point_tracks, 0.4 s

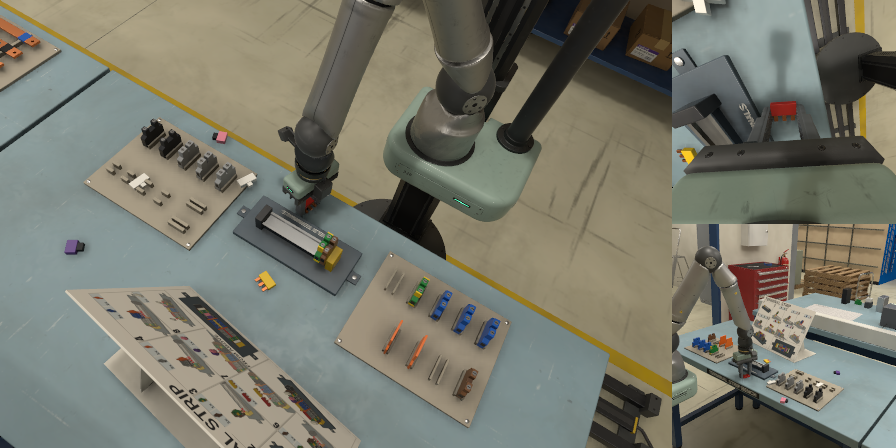R -61 -44 988, -12 50 86, 71 -56 42, 34. Base. Camera 840, 12 -50 -86
0: (311.2, 169.4, 0.885)
1: (297.7, 209.5, 0.976)
2: (316.2, 196.0, 0.999)
base: (0.000, 0.000, 0.000)

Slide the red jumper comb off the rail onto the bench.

0: (311.1, 169.5, 0.885)
1: (294.9, 211.4, 0.973)
2: (318.7, 194.3, 1.003)
